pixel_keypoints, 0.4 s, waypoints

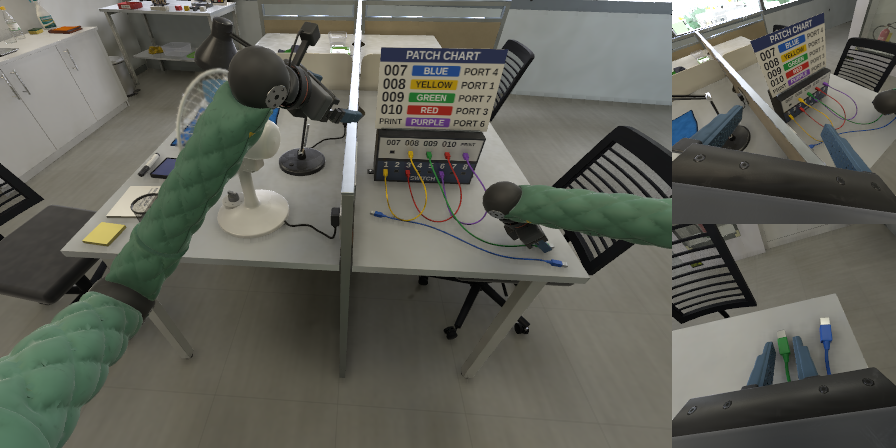R 548 50 821, 74 51 43, -6 69 -72, 26. L -2 -255 626, 53 -21 82, 65 72 -24, 110. Base. Camera 622, 0 -72 -69

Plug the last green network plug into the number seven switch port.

R683493501703524490706531513 L461298500 B500500500
